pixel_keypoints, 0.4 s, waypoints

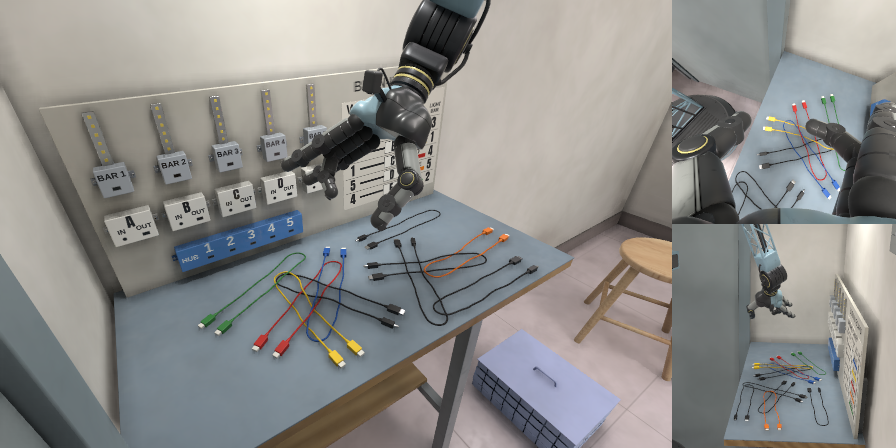R 22 -35 502, -47 88 -1, -73 -38 56, 73, tips 0 -57 176, 30 119 162, 0 39 168, -30 119 162. Camera 505, -3 -86 -51

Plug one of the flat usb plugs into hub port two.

R591432632550520647528491622t500517488i500505495m500486492r500505495
